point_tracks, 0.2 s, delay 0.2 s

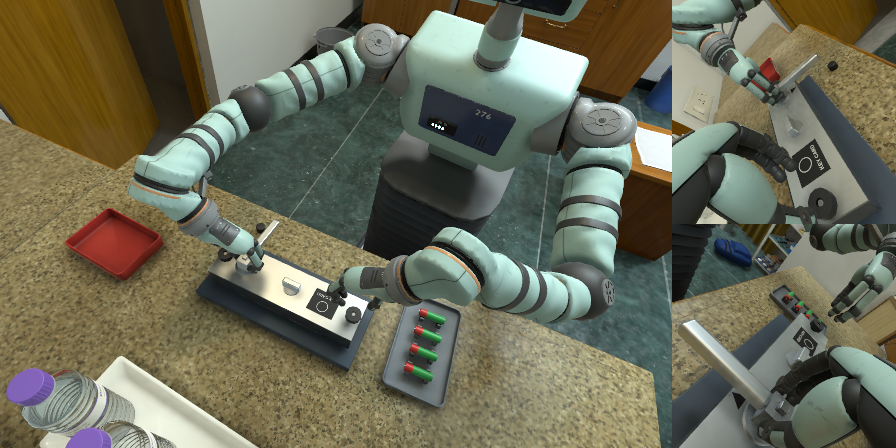R -165 66 642, -5 56 83, 91 36 -19, 16, tips 13 26 104, 20 55 105, 4 54 105. L 34 124 570, -8 61 79, 97 24 -9, 34, tips 13 -16 105, 20 -63 105, 5 -63 105. Base. Camera 646, 8 -61 -79
0: (231.4, 221.7, 0.543)
1: (235.4, 255.4, 0.646)
2: (252.7, 263.1, 0.639)
3: (0.013, 0.026, 0.104)
4: (0.020, 0.055, 0.105)
5: (0.004, 0.054, 0.105)
10: (367.5, 260.6, 0.475)
11: (372.7, 304.6, 0.567)
12: (340.1, 295.7, 0.572)
13: (0.013, -0.016, 0.105)
14: (0.020, -0.063, 0.105)
15: (0.005, -0.063, 0.105)
base: (0.000, 0.000, 0.000)

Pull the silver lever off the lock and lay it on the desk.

0: (224.7, 217.0, 0.519)
1: (236.7, 250.0, 0.625)
2: (247.2, 254.6, 0.621)
3: (0.016, 0.049, 0.094)
4: (0.018, 0.041, 0.100)
5: (0.004, 0.041, 0.099)
10: (367.6, 260.7, 0.475)
11: (372.8, 304.7, 0.567)
12: (340.1, 295.8, 0.572)
